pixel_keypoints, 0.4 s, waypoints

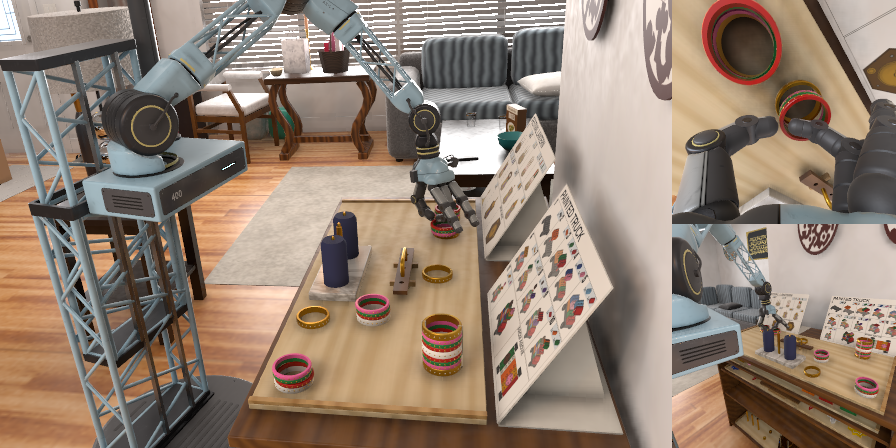R 270 -12 1667, 15 94 30, 55 18 -82, 12, tips 0 -20 158, 30 115 165, 0 16 160, -30 118 163. Base. Camera 723, -7 -91 -40

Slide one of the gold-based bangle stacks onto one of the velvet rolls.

R593426499593488501603492497t500499500i500509493m500501500r500507494 B500500500
